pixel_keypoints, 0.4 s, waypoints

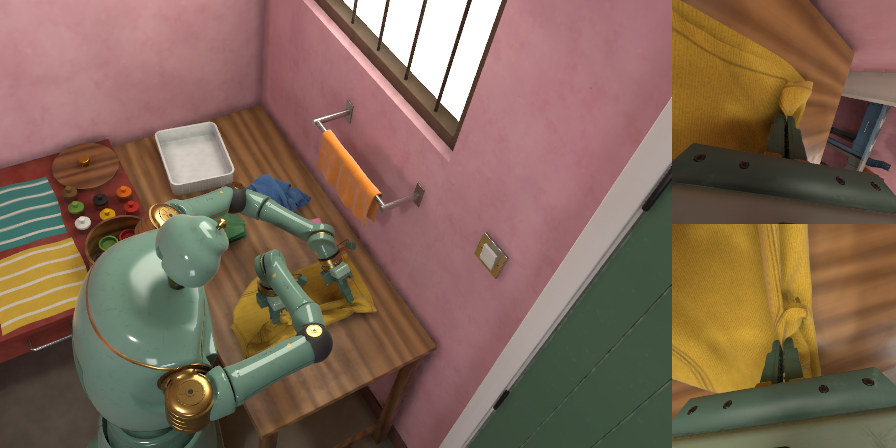R -176 271 1862, -1 76 65, 50 56 -66, 4. L 38 221 1950, 39 86 33, 43 15 -89, 2. Base. Camera 1672, 12 -63 -77

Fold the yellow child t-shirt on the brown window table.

R437598498440643492442647494 L495556500512606502510605498 B500500499
